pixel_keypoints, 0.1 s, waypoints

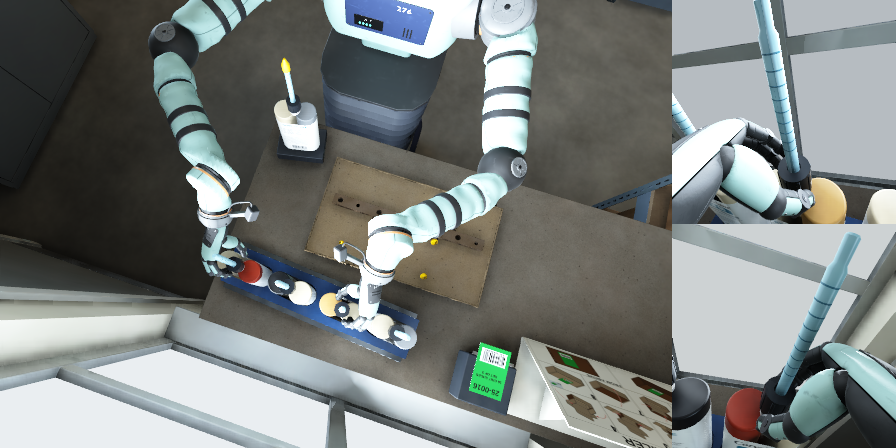R -210 81 822, 36 47 81, -65 75 -15, 36, tips 13 15 104, 18 64 105, 3 64 105. L 17 173 802, -54 32 77, -28 -94 19, 36, tips 15 -14 104, 18 -63 105, 3 -62 104. Base. Camera 1061, 0 -21 -98

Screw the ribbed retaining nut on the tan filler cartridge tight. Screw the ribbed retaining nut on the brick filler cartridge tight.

R354539493401535501394579496t500499500i500500500m500500500 L533585508495608497517642499t498499500i500499500m500499501 B500500500
